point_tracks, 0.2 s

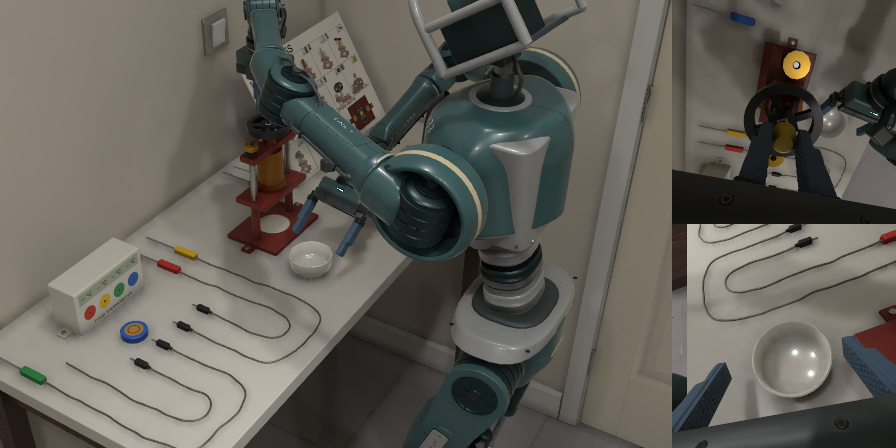R -34 30 1886, -50 86 -10, -76 -38 53, 110. L -139 -236 1860, 0 82 57, 85 30 -43, 23. Base. Camera 2021, 0 -82 -57
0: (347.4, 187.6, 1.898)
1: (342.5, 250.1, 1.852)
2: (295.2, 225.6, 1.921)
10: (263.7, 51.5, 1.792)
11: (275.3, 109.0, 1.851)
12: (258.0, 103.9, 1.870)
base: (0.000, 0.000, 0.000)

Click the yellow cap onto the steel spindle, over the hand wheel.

10: (263.7, 52.1, 1.793)
11: (273.2, 108.9, 1.855)
12: (260.1, 105.0, 1.869)
